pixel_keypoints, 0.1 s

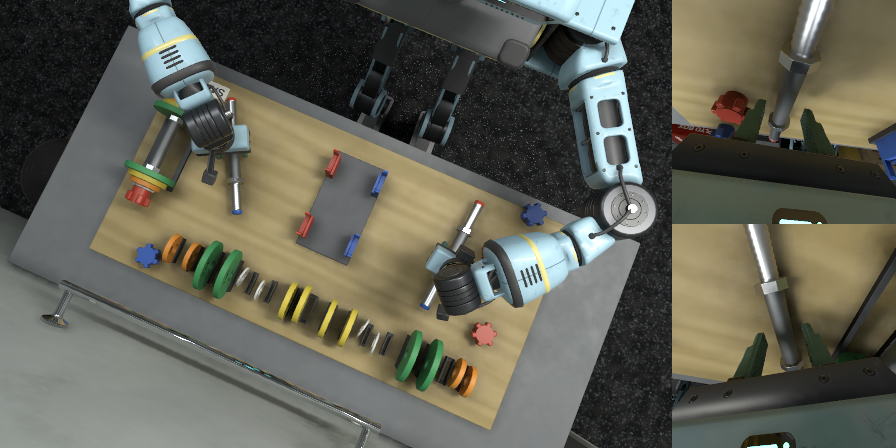R -231 -157 1132, 0 12 99, -100 7 0, 47. L 257 64 1101, 21 -25 94, -87 -49 6, 48. Base. Camera 1160, -1 -12 -99

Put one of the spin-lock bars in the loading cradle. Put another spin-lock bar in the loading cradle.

R386375523412395521383398521 L615571524602532521629555521
